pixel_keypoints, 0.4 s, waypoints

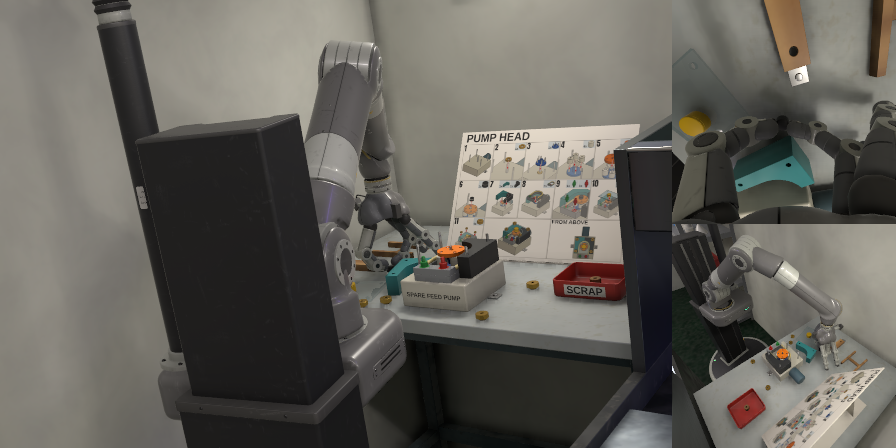R 123 95 1941, 16 96 24, 83 -26 49, 10, tips 0 -19 158, 30 117 164, 0 14 159, -30 118 163. Camera 597, -16 -96 -24

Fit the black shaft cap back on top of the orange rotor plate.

R550435474555516475562512473t500506497i500495504m500492496r500494505
